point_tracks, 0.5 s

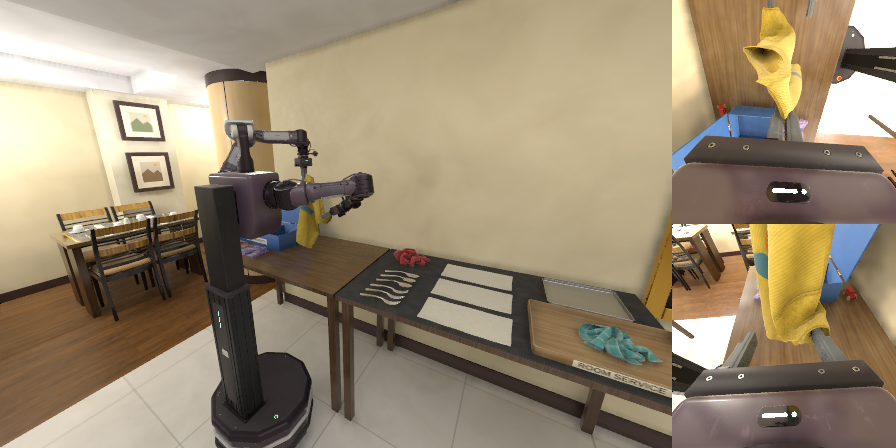R -50 -53 1507, -73 34 60, 55 -23 80, 80. L -192 -275 1541, 2 97 26, -55 23 -80, 2. Base. Camera 656, -3 -96 -26
0: (341.5, 206.3, 1.435)
1: (321.6, 215.7, 1.467)
2: (331.2, 212.3, 1.547)
10: (302.3, 157.2, 1.510)
11: (302.2, 177.8, 1.532)
12: (304.6, 177.4, 1.550)
base: (0.000, 0.000, 0.000)

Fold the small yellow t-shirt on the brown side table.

0: (343.2, 206.4, 1.423)
1: (322.9, 215.7, 1.455)
2: (332.6, 212.2, 1.535)
10: (302.3, 157.2, 1.510)
11: (302.3, 177.7, 1.533)
12: (304.4, 177.4, 1.549)
